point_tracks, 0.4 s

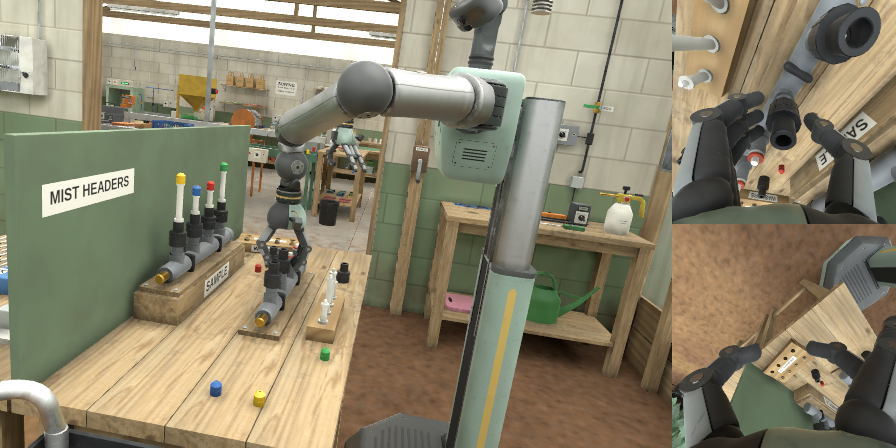R 14 -207 1797, -12 97 22, 69 25 -68, 47, tips 0 -33 129, 23 103 129, 0 31 130, -23 103 129. L -129 90 1176, -12 97 22, -95 -4 -31, 47, tips 0 33 145, 23 -30 146, 0 -32 147, -23 -31 146. Base. Camera 483, 12 -97 -22
0: (342.9, 133.9, 1.771)
1: (332.5, 165.3, 1.820)
2: (345.1, 168.3, 1.775)
3: (0.000, -0.033, 0.129)
4: (0.023, 0.103, 0.129)
5: (0.000, 0.031, 0.130)
6: (-0.023, 0.103, 0.129)
10: (286.1, 211.8, 1.149)
11: (267.7, 260.1, 1.166)
12: (294.9, 260.6, 1.186)
13: (0.000, 0.033, 0.145)
14: (0.023, -0.030, 0.146)
15: (0.000, -0.032, 0.147)
16: (-0.023, -0.031, 0.146)
base: (0.000, 0.000, 0.000)

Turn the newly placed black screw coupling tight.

0: (342.9, 134.2, 1.771)
1: (332.5, 165.5, 1.820)
2: (345.2, 168.6, 1.775)
10: (286.0, 211.9, 1.149)
11: (274.1, 263.5, 1.147)
12: (288.2, 257.3, 1.206)
13: (0.000, 0.032, 0.145)
14: (0.023, -0.031, 0.147)
15: (0.000, -0.031, 0.147)
16: (-0.023, -0.030, 0.146)
